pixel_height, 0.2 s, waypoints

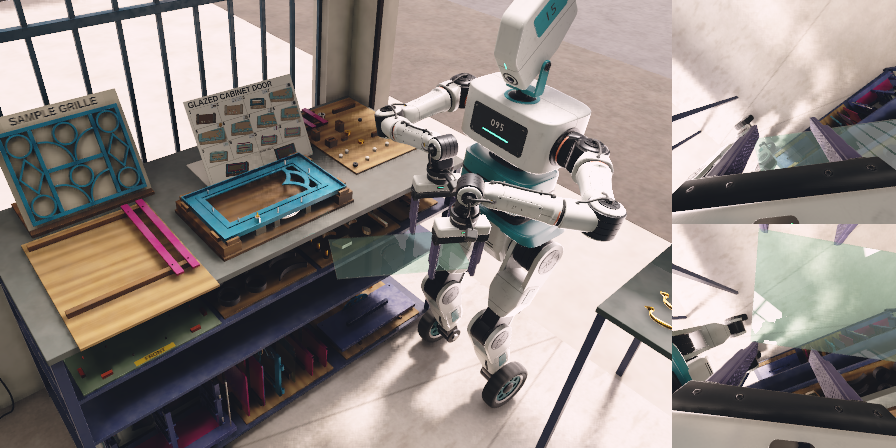R 310 995 1275, 2 100 -2, -99 1 -14, 95. L 338 990 1089, 1 100 3, -99 1 -14, 95. Base. Camera 1123, 3 61 79, 100 -4 0

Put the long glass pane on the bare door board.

R432229133492498501501 L448265135506504502499 B500500542
